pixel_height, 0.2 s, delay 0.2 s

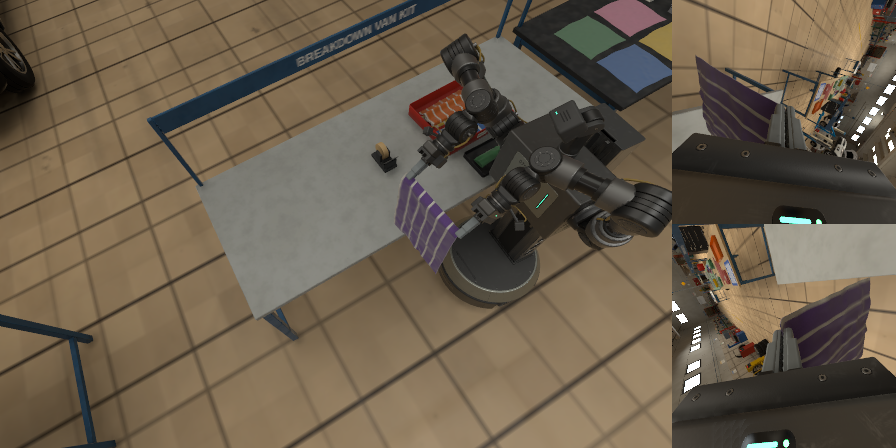R 156 972 652, -70 57 -42, 49 82 29, 2. L 281 972 441, -71 57 -41, -49 -82 -29, 2. Base. Camera 1407, -8 89 45, 100 9 0

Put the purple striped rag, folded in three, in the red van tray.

R410175435500500500503 L459232434500500500502 B500500408
